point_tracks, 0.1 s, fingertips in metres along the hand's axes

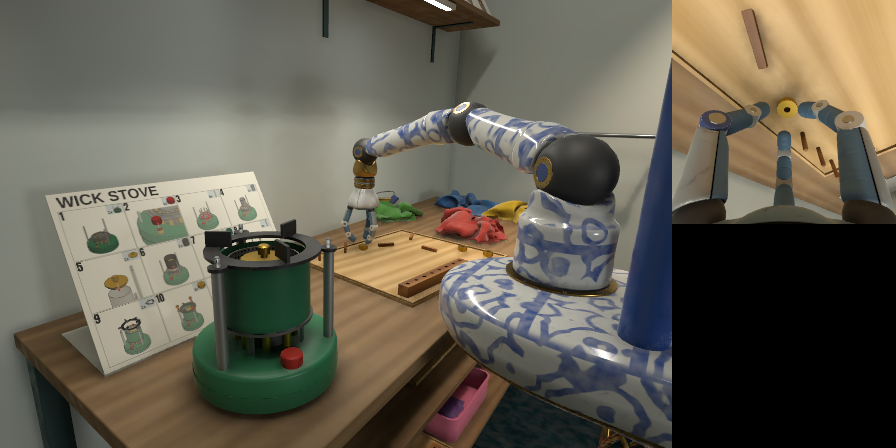R 78 38 1233, -2 97 25, -45 21 -87, 38, tips 0 -27 147, 23 14 146, -23 13 147. Base. Camera 394, 1 -97 -25
0: (362.8, 196.1, 1.203)
1: (365.0, 233.6, 1.258)
2: (357.2, 238.2, 1.208)
3 thumb: (0.000, -0.027, 0.147)
4 index: (0.023, 0.014, 0.146)
5 middle: (-0.023, 0.013, 0.147)
base: (0.000, 0.000, 0.000)

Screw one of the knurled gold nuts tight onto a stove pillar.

0: (363.0, 198.3, 1.204)
1: (364.9, 235.8, 1.257)
2: (357.6, 240.3, 1.210)
3 thumb: (0.000, -0.024, 0.147)
4 index: (0.021, 0.013, 0.146)
5 middle: (-0.021, 0.011, 0.147)
